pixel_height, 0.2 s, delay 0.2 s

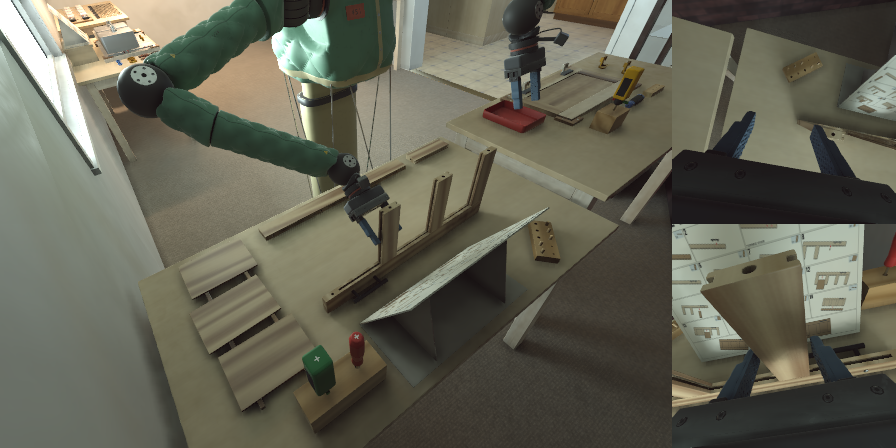R 89 633 614, 50 53 -68, -81 0 -59, 65. L 497 428 899, 22 92 -32, -81 -1 -58, 71. Base. Camera 782, -5 69 72, 100 7 0

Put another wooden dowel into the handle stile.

R385231151500500500505 L526099354 B500500500
